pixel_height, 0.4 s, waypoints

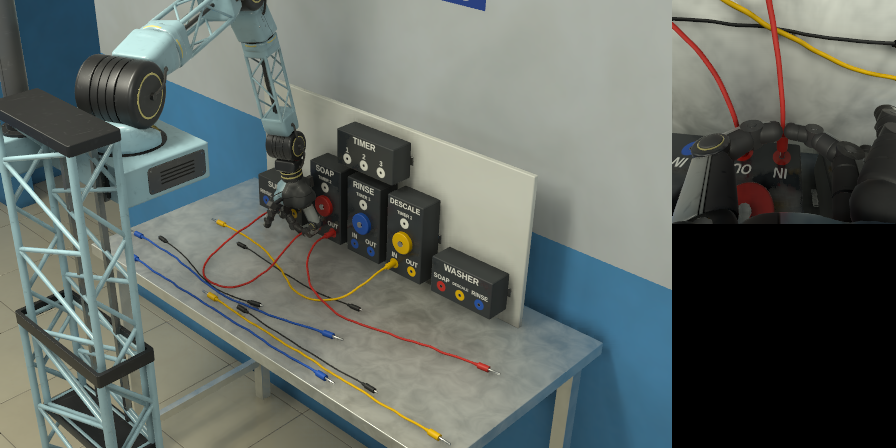R -93 1314 2339, 15 99 4, -70 8 71, 1, tips 0 -14 159, 30 118 162, 0 10 161, -30 118 163. Camera 1382, 0 48 88, 100 0 0

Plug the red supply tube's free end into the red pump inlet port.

R307228073515489486499t500505497i500500500m500493496r500500500
